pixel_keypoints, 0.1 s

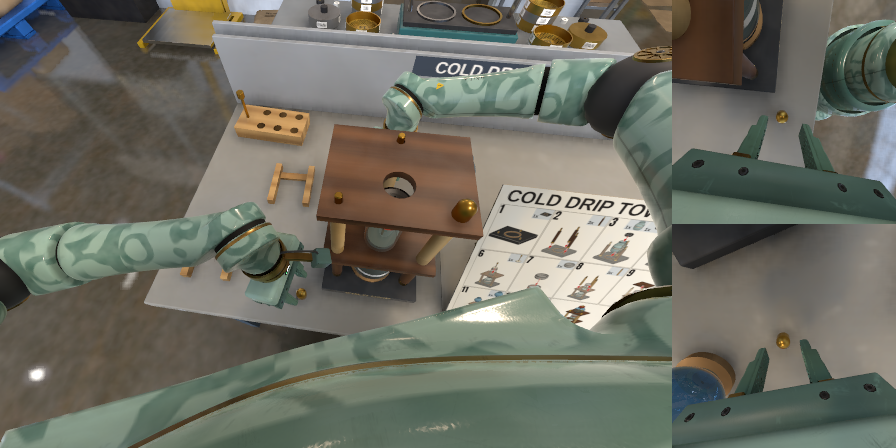R 129 -129 658, -1 46 89, -97 -21 10, 44. L -77 121 502, 20 50 84, -26 85 -45, 44. Base. Camera 1296, 0 -46 -89

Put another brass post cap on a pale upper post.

R560369500 L437563544456619537466572535 B500500500
